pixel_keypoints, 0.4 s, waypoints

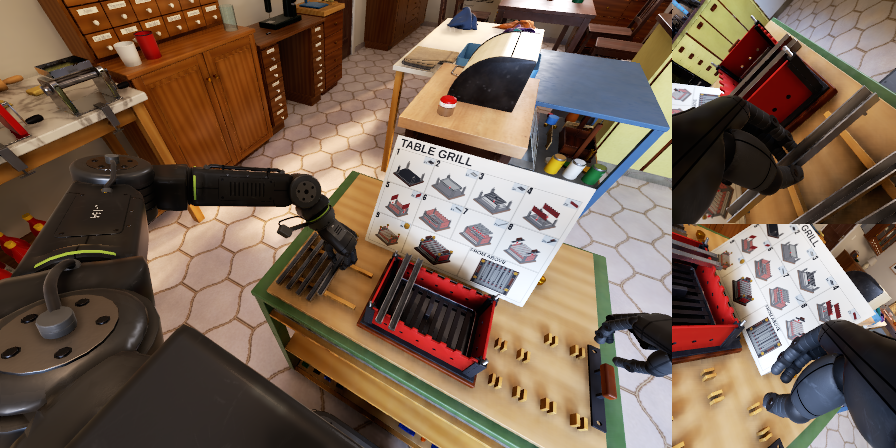R 414 187 404, -1 57 82, -10 -81 57, 18, tips 13 24 104, 20 55 106, 6 55 106, -8 34 55, -18 33 49. L 8 91 644, 0 65 76, -87 -37 32, 10, tips 13 -28 105, 20 -50 105, 5 -50 106, -8 -34 49, -18 -33 44. Base. Head 29 49. Camera 642, 0 -66 -75

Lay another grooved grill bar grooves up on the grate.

R859655500t500500500m500499500r500500499l500500499 L517483395510536408518542412t501490497i499505499m500505498r499499499l500499499 B500500500
